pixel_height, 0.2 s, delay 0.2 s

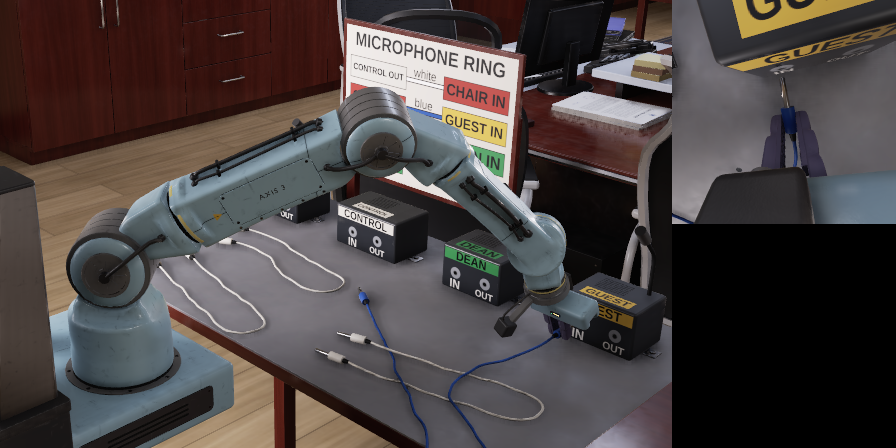R 367 771 1425, 31 90 31, 70 1 -71, 12. Base. Camera 814, 1 39 92, 100 -1 0

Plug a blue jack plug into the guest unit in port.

R559324043500500500488
